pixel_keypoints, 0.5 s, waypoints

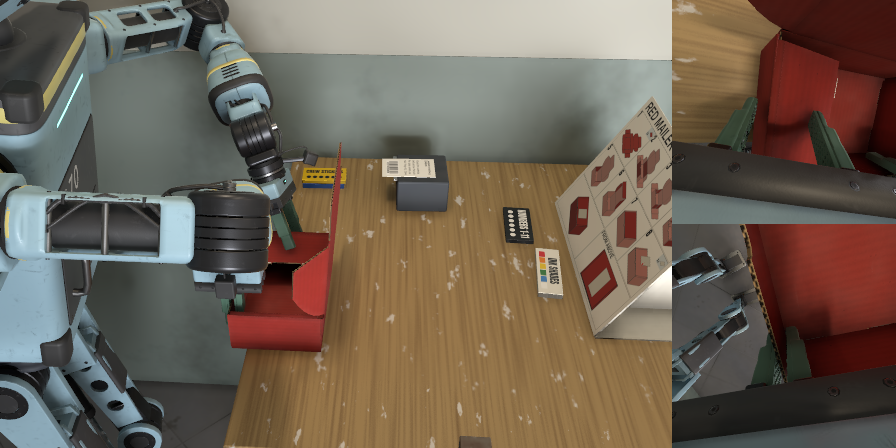R -175 160 1295, 2 82 57, 100 3 -7, 8. L -83 24 1426, 33 90 27, -17 34 -93, 56. Base. Camera 917, -1 -82 -58

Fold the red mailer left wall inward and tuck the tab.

R392555500390636500409636500 L425450487451541506456512498
